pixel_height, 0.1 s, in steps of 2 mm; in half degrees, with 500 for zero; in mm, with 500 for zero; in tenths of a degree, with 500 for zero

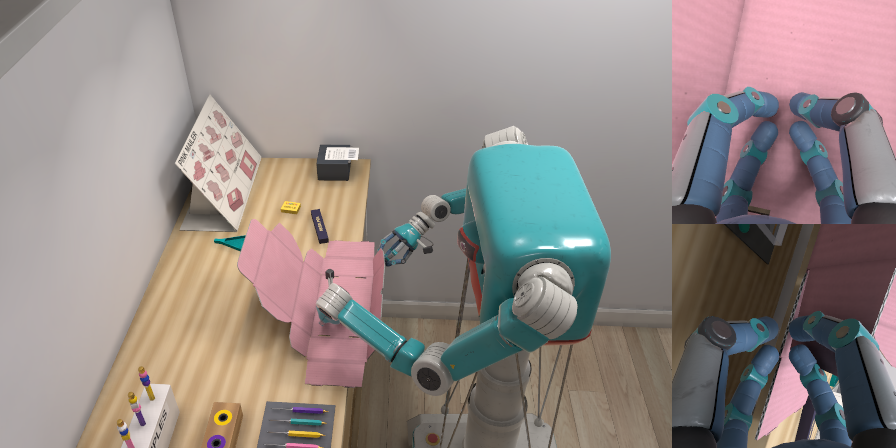R 79 1330 1422, -73 51 -45, -68 -61 42, 16, tips 0 -15 123, 14 0 123, 0 14 123, -15 0 123. L -79 1325 1214, -8 81 58, 66 -40 64, 17, tips 0 15 123, 15 0 123, 0 -15 123, -15 0 123. Base. Camera 2196, -3 64 77, 100 5 0

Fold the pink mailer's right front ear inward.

R376256438502488498499t500500500i501500500m500501500r499500500 L331316428498500498525t500500499i501500500m500475505r467500506 B500500500
